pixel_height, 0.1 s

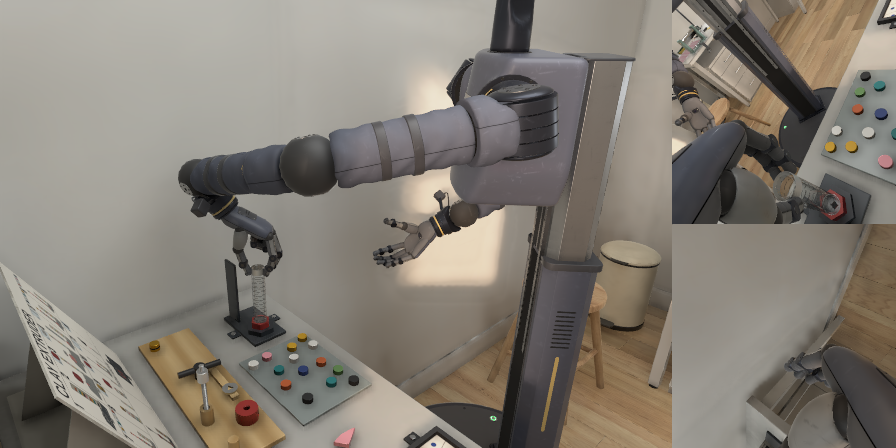R 124 543 1223, -97 -11 -22, -17 95 26, 96, tips 15 -12 123, 21 106 124, 4 106 125, -13 107 122, -28 104 102. L -162 482 932, 0 100 0, -100 0 -8, 21, tips 16 -29 124, 24 -65 125, 6 -65 125, -10 -43 56, -22 -42 51. Base. Camera 638, 0 38 93, 100 0 0

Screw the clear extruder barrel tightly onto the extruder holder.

R382238096t500500500 L256268155500498500501t500502500i500498500m500498500r500501500l500500500 B500500500
